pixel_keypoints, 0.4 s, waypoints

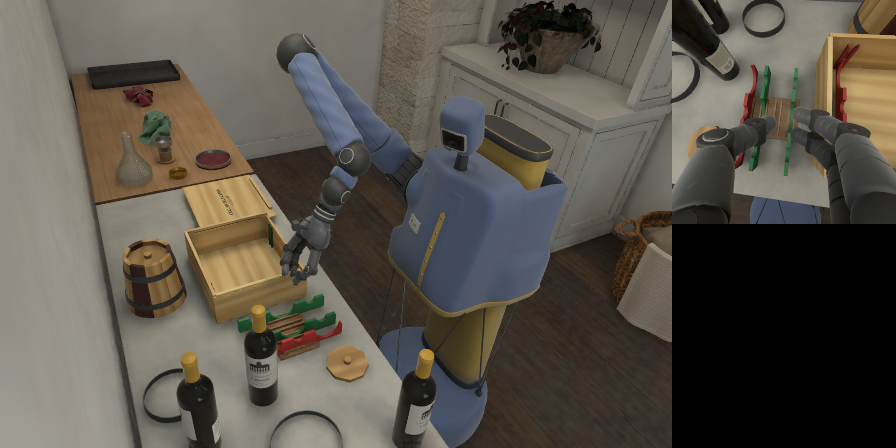R -116 138 1372, -44 86 24, -50 -47 73, 19, tips 0 -21 177, 15 20 178, -15 20 178. Base. Camera 1101, 5 -81 -59

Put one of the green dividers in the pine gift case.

R502563489485619504480608499t500500500i500500500m500500500 B500500500
